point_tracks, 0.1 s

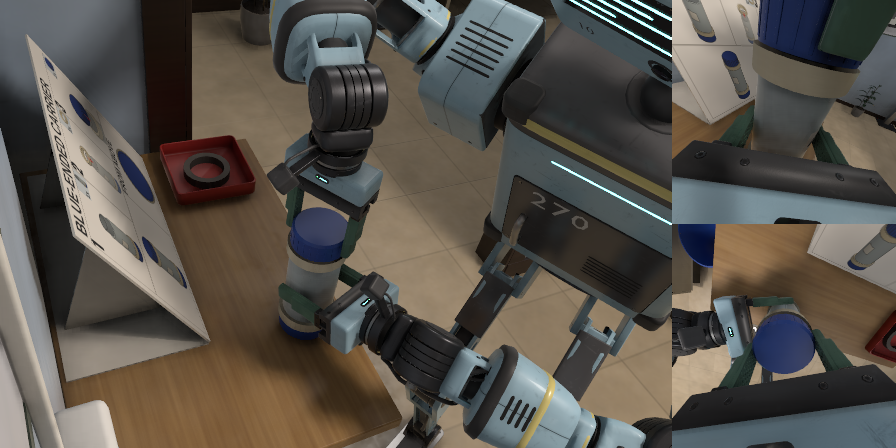R -20 10 841, -15 71 69, -84 -47 29, 75. L -40 77 914, -75 -42 52, 67 -45 60, 71. Camera 782, 15 -71 -69
0: (333.9, 159.3, 0.758)
1: (350.5, 248.0, 0.827)
2: (290.1, 213.8, 0.855)
10: (372.3, 319.5, 0.852)
11: (328.1, 262.0, 0.941)
12: (283.4, 294.1, 0.886)

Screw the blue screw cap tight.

0: (334.0, 159.7, 0.757)
1: (337.1, 253.4, 0.817)
2: (305.2, 209.8, 0.865)
10: (372.2, 319.8, 0.852)
11: (325.7, 263.7, 0.938)
12: (285.9, 292.3, 0.889)
